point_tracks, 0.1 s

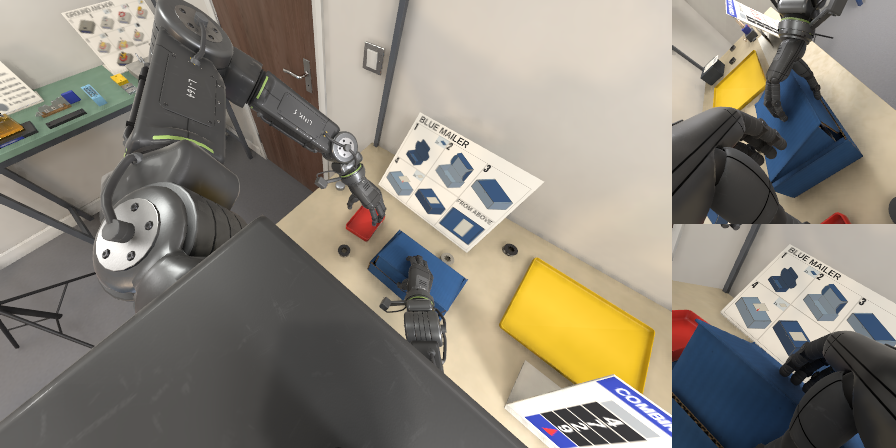R 202 139 653, -5 7 100, 42 -90 9, 66, tips 14 0 104, 18 78 105, 4 78 105, -11 77 102, -23 73 92. L 74 -28 629, -1 50 87, -80 -52 29, 72, tips 12 3 104, 18 -82 105, 4 -82 105, -10 -82 102, -24 -82 89. Base. Head 42 60. Camera 1601, 0 -50 -87
0: (422.3, 277.8, 0.534)
1: (398.5, 284.5, 0.650)
2: (410.0, 257.3, 0.657)
3: (0.014, 0.000, 0.104)
4: (0.018, 0.078, 0.105)
5: (0.004, 0.078, 0.105)
6: (-0.011, 0.077, 0.102)
7: (-0.023, 0.073, 0.092)
10: (367.2, 185.8, 0.524)
11: (348.1, 205.0, 0.642)
12: (375.5, 221.7, 0.615)
13: (0.012, 0.003, 0.104)
14: (0.018, -0.082, 0.105)
15: (0.004, -0.082, 0.105)
16: (-0.010, -0.082, 0.102)
17: (-0.024, -0.082, 0.089)
base: (0.000, 0.000, 0.000)
head: (0.730, 1.047)

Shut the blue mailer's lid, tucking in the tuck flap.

0: (421.0, 281.3, 0.527)
1: (397.8, 286.4, 0.643)
2: (408.9, 260.2, 0.649)
3: (0.011, 0.002, 0.104)
4: (0.018, 0.077, 0.105)
5: (0.004, 0.076, 0.105)
6: (-0.011, 0.076, 0.102)
7: (-0.024, 0.073, 0.092)
10: (367.3, 185.7, 0.525)
11: (348.2, 205.0, 0.642)
12: (375.5, 221.6, 0.616)
14: (0.018, -0.081, 0.106)
16: (-0.010, -0.083, 0.102)
head: (0.728, 1.047)
